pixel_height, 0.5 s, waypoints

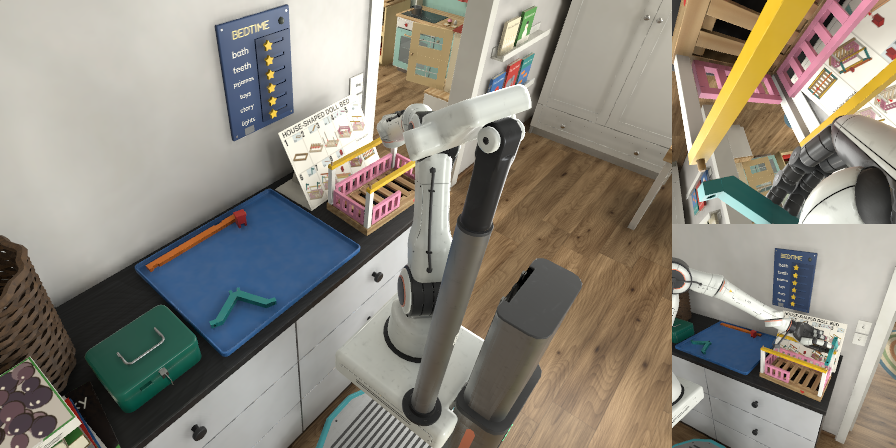R 310 809 1441, 71 -1 70, -50 69 52, 16, tips 21 48 176, 33 85 178, 9 86 177, -14 61 79, -31 59 72. Base. Camera 1086, 1 67 75, 100 -2 0

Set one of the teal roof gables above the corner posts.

R420125268499499502485t503530489i497484494m499486494r499500500l501500500 B500500500
